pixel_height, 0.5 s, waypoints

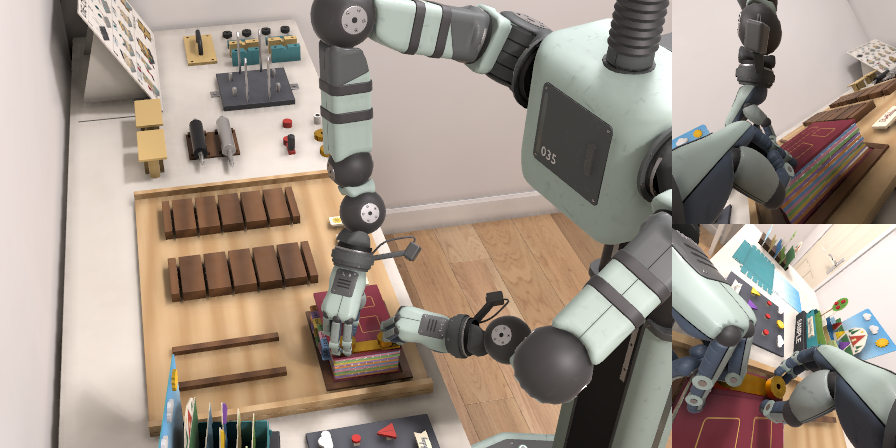R 23 1001 1025, -1 100 0, -33 0 -94, 31, tips 13 17 105, 20 61 105, 5 61 106, -8 33 55. L 96 1015 1058, -46 75 47, 84 53 -3, 0, tips 18 -37 68, 14 -42 105, 5 -36 63, -8 -34 56. Base. Camera 1087, 0 60 80, 100 -1 0

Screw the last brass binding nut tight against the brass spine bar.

R347339085500377500501t500500500i500500500m500500500r500500500 L392331070t501500500i499497500m500500500r500500499 B500500500
